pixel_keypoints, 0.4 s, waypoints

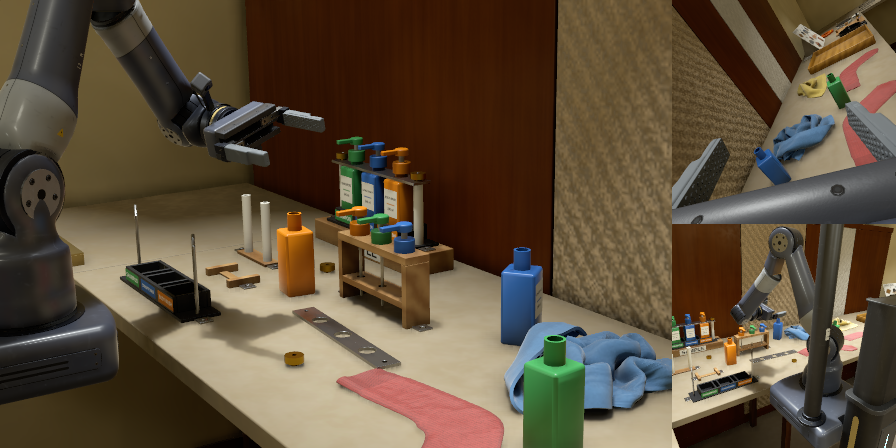R -67 -119 1540, 76 20 -62, -64 45 -63, 110. Base. Camera 549, -3 -97 -24

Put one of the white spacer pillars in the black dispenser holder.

R370357495453389494383457513
